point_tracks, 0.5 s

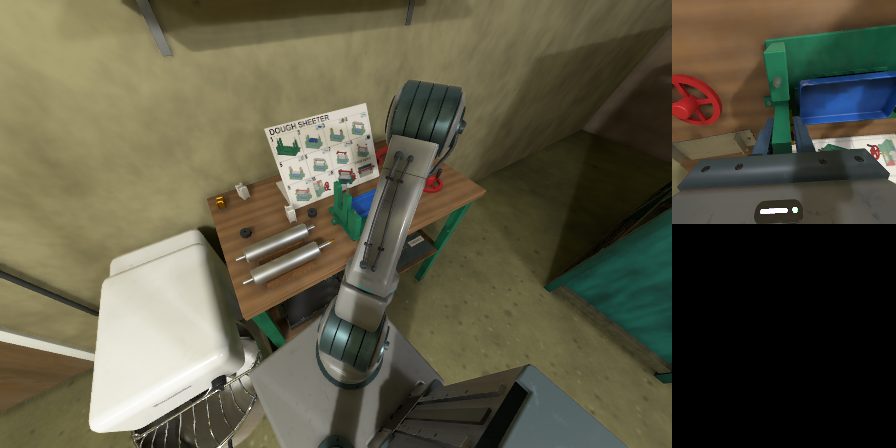R 235 -166 843, -11 47 87, -87 38 -31, 25. Base. Head -38 50. Camera 635, 0 -65 -76
0: (410.2, 155.4, 0.738)
1: (402.0, 177.0, 0.850)
2: (392.7, 180.9, 0.835)
base: (0.000, 0.000, 0.000)
head: (-0.668, 0.868)

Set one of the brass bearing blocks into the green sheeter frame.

0: (409.1, 158.2, 0.746)
1: (400.2, 179.7, 0.857)
2: (393.0, 182.7, 0.846)
